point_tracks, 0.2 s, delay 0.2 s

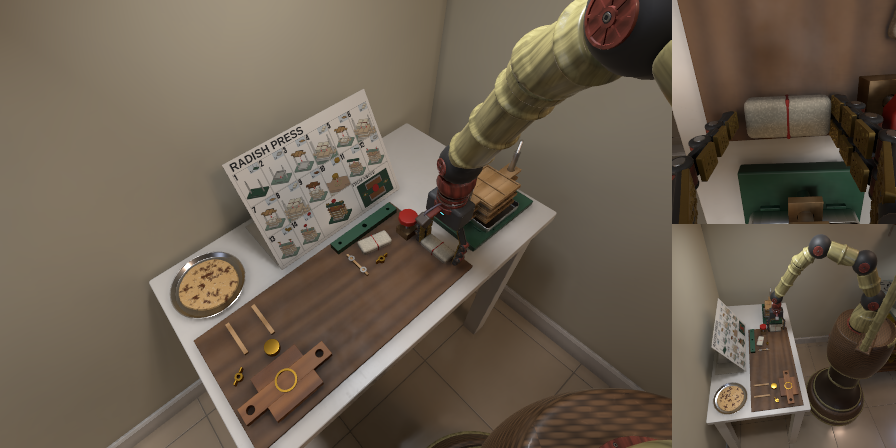R 258 55 916, 8 62 78, -61 -59 53, 93. Camera 801, -8 -62 -78
0: (446.5, 214.4, 0.822)
1: (456.7, 259.7, 0.886)
2: (422.1, 231.5, 0.946)

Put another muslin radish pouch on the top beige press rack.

0: (446.3, 214.6, 0.823)
1: (454.3, 258.1, 0.890)
2: (423.7, 233.1, 0.943)
